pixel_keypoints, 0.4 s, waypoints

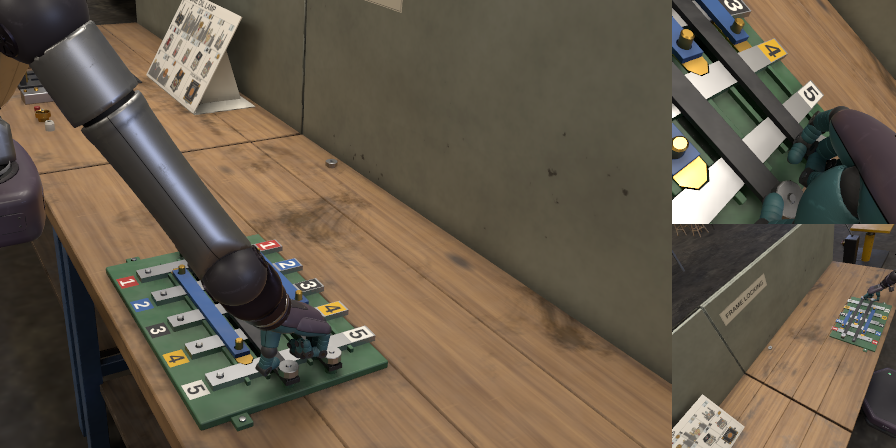R -66 202 1070, -5 89 46, 67 -31 68, 18, tips 23 25 105, 17 72 107, 6 44 74, -10 42 63, -22 40 57. Base. Camera 702, 5 -89 -45

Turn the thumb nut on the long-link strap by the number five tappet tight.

R456613495443729493465709497t493495501i500500500m500500501r500500502l501500502 B500500499
